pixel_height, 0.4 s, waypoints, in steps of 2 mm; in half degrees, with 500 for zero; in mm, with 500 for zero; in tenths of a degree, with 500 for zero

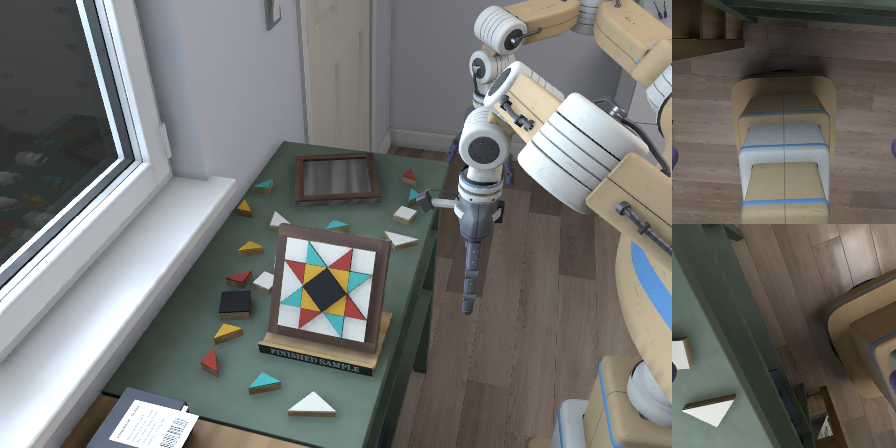R 289 740 1172, 0 100 0, 76 0 -65, 126, tips 0 -74 146, 0 74 147. L 187 657 740, 0 100 0, 19 0 98, 126, tips 0 75 146, 0 -74 147. Base. Camera 1730, -2 60 80, 100 3 0

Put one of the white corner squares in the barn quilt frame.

R479167495t500500500i500500500 L468271537500500500500 B497485532
